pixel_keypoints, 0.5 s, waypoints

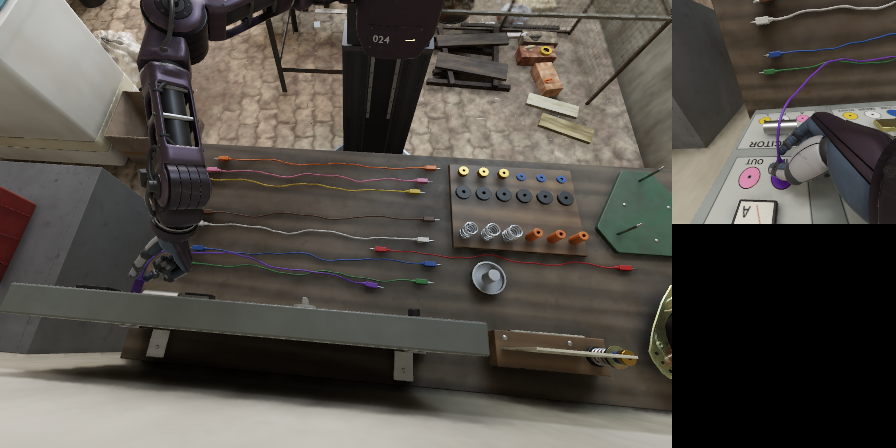R -332 87 540, -76 65 -1, 28 35 89, 6, tips 14 27 105, 13 54 106, 6 38 53, -8 36 47, -19 35 43. Base. Camera 739, -3 -36 -93

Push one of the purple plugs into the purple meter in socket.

R361504505303569509313573501t499502500i500496500m500499508r500498507l501498505 B500500500
